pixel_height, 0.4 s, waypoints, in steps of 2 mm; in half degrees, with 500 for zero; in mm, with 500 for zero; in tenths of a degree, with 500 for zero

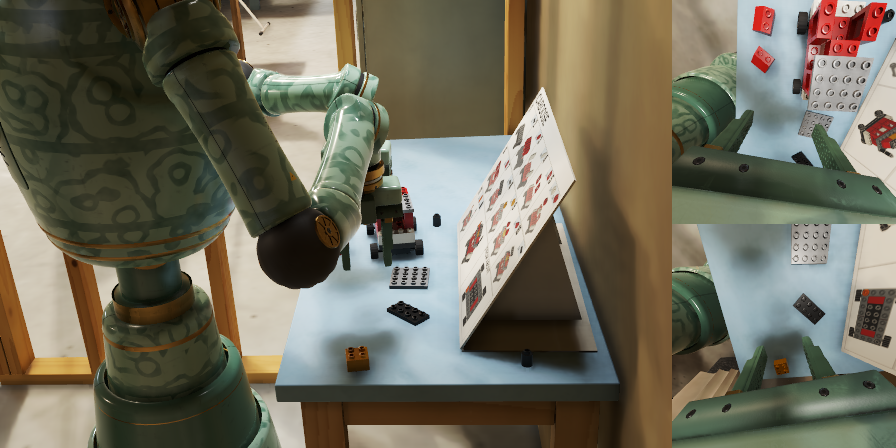R 1 583 1120, 1 100 1, 100 -1 5, 50. L -5 591 1307, -1 100 0, 99 1 -14, 82. Base. Camera 1440, -3 42 91, 100 8 0

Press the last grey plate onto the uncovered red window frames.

R356332395499499501500 L401254394500501499500 B500500500
